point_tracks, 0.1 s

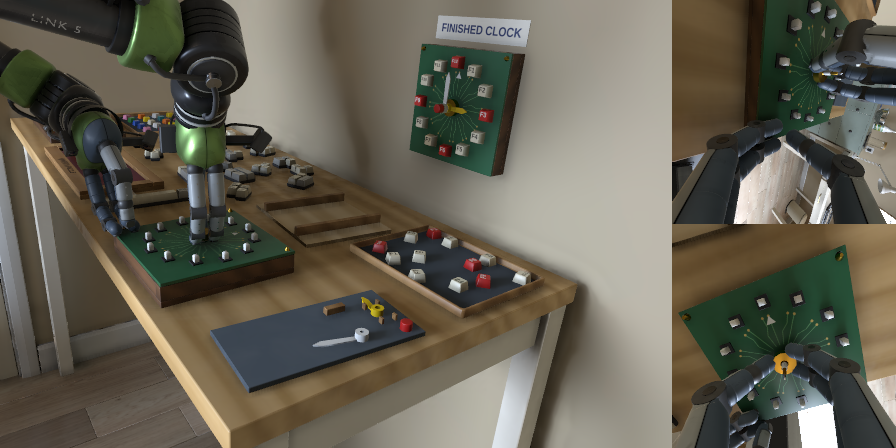R -169 6 671, -6 93 36, 38 36 -85, 12, tips 0 -17 143, 12 10 146, -12 14 145. L -270 -6 672, 40 89 -21, 51 -41 -75, 4, tips 0 11 145, 12 -10 146, -12 -10 147. Base. Camera 1129, 6 -93 -37
0: (199.0, 134.1, 0.627)
1: (200.0, 222.9, 0.684)
2: (204.3, 232.2, 0.657)
3: (0.000, -0.017, 0.143)
4: (0.012, 0.010, 0.146)
5: (-0.012, 0.014, 0.145)
10: (94.9, 137.8, 0.698)
11: (125.5, 214.3, 0.663)
12: (121.6, 222.1, 0.681)
13: (0.000, 0.011, 0.145)
14: (0.012, -0.010, 0.146)
15: (-0.012, -0.010, 0.147)
base: (0.000, 0.000, 0.000)

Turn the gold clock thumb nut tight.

0: (198.9, 133.8, 0.627)
1: (205.3, 223.8, 0.681)
2: (198.3, 229.5, 0.663)
3: (0.000, 0.013, 0.127)
4: (0.012, -0.019, 0.130)
5: (-0.012, -0.013, 0.131)
10: (94.6, 142.4, 0.699)
11: (125.9, 217.1, 0.661)
12: (120.4, 228.0, 0.686)
14: (0.012, -0.021, 0.150)
15: (-0.012, -0.018, 0.149)
